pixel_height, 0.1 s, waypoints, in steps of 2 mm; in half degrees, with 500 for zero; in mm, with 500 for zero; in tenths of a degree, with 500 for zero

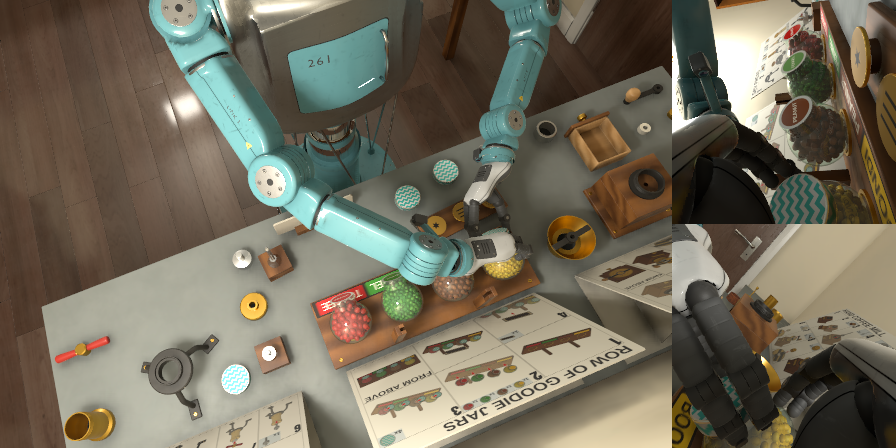R 267 919 268, 38 92 6, 91 -38 16, 46, tips 15 18 124, 21 78 126, 4 80 126. L 262 927 317, 32 48 -82, 77 38 52, 63, tips 15 -8 124, 21 -85 126, 4 -86 125. Base. Camera 1853, -5 94 35, 100 6 0

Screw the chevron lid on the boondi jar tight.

R498255465500500501498t500501500i500498500m501497500 L492232462493490515499t500500500i500500500m500500500 B500500500
